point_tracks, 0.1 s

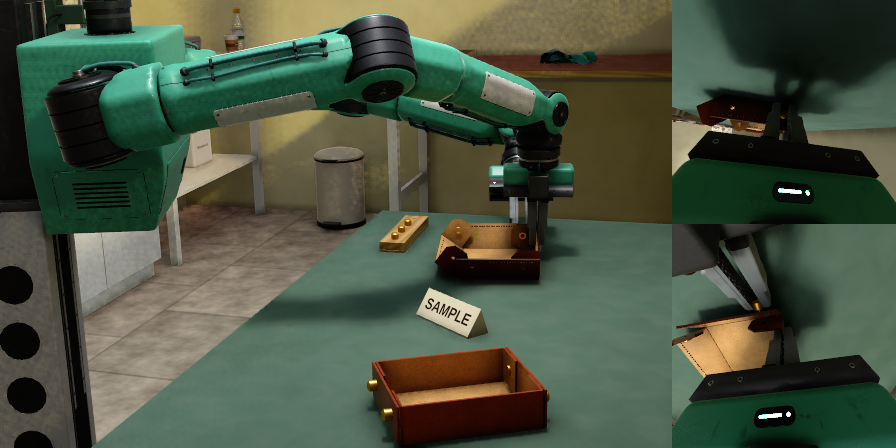R 332 21 1687, 3 96 26, 99 1 -17, 2. L 318 11 1749, -8 86 -51, 99 0 -16, 11. Base. Camera 503, -4 -96 -26
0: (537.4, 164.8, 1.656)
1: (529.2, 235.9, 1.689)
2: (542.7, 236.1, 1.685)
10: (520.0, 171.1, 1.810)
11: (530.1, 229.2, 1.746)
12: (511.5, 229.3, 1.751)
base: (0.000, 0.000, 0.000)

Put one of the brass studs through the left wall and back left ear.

0: (537.3, 164.9, 1.656)
1: (529.5, 235.9, 1.689)
2: (542.6, 236.1, 1.686)
10: (520.3, 170.1, 1.805)
11: (527.1, 228.3, 1.742)
12: (515.0, 228.4, 1.745)
